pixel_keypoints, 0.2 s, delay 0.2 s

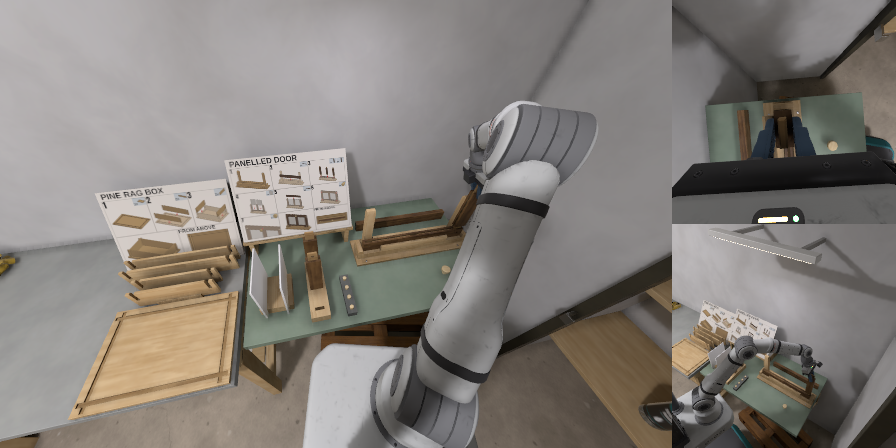R 493 -110 782, 36 58 73, 20 72 -67, 21. Base. Camera 766, 0 -68 -73

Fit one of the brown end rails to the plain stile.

R641419518636454507639460525
